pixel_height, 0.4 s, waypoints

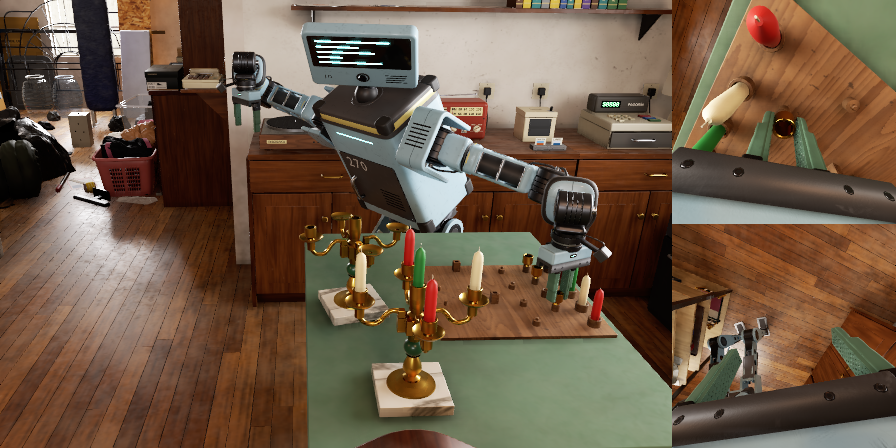R -296 468 2028, 0 100 0, -63 0 78, 110. L 507 653 1196, 0 100 0, -91 -1 -41, 25. Base. Camera 702, 0 38 93, 100 -1 0

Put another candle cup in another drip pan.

L558286068500500500476 B500500500
